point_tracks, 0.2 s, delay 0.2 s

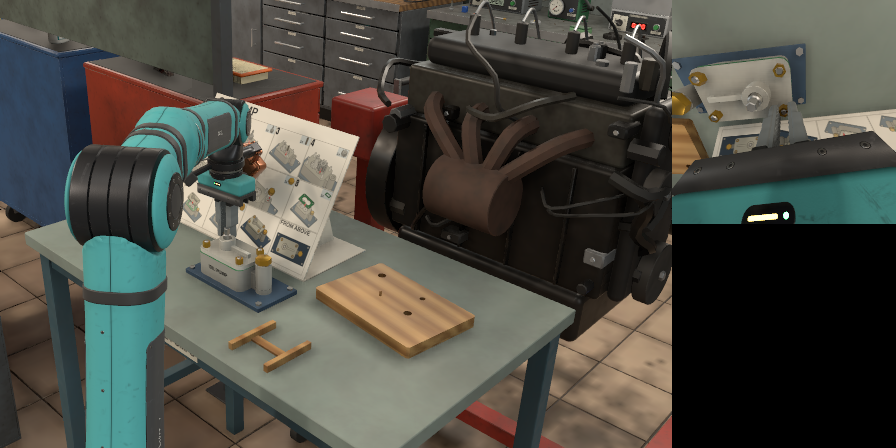R -215 13 1517, -4 91 42, -82 -27 51, 12. Camera 1583, 4 -91 -42
0: (225.1, 172.8, 1.467)
1: (232.1, 231.9, 1.509)
2: (220.0, 227.4, 1.526)

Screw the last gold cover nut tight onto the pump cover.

0: (225.1, 173.2, 1.467)
1: (225.5, 232.0, 1.509)
2: (227.5, 227.6, 1.527)
